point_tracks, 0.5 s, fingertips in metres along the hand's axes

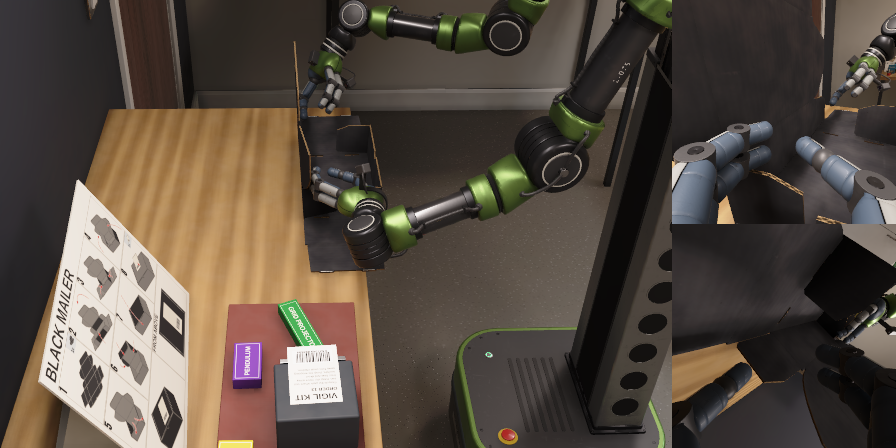R -46 -254 1940, -20 89 -42, 68 -19 -71, 55, tips 0 -37 145, 12 35 147, -12 36 147. L -19 -94 1710, -59 -48 65, 80 -23 55, 20, tips 0 19 146, 12 -18 147, -12 -18 147. Base. Camera 1974, 1 -78 -62
0: (325.0, 64.4, 1.990)
1: (303.0, 113.1, 1.967)
2: (325.4, 103.6, 1.913)
3 thumb: (0.000, -0.037, 0.145)
4 index: (0.012, 0.035, 0.147)
5 middle: (-0.012, 0.036, 0.147)
10: (362.5, 203.0, 1.631)
11: (333.3, 172.6, 1.721)
12: (316.8, 176.8, 1.699)
13 thumb: (0.000, 0.019, 0.146)
14 index: (0.012, -0.018, 0.147)
15 middle: (-0.012, -0.018, 0.147)
base: (0.000, 0.000, 0.000)

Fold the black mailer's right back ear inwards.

0: (314.7, 76.6, 1.954)
1: (289.7, 124.4, 1.926)
2: (316.7, 118.6, 1.882)
3 thumb: (0.000, -0.036, 0.145)
5 middle: (-0.012, 0.037, 0.147)
10: (363.7, 207.3, 1.638)
11: (335.1, 176.3, 1.728)
12: (317.9, 180.8, 1.705)
13 thumb: (0.000, 0.020, 0.145)
14 index: (0.012, -0.018, 0.146)
15 middle: (-0.012, -0.018, 0.146)
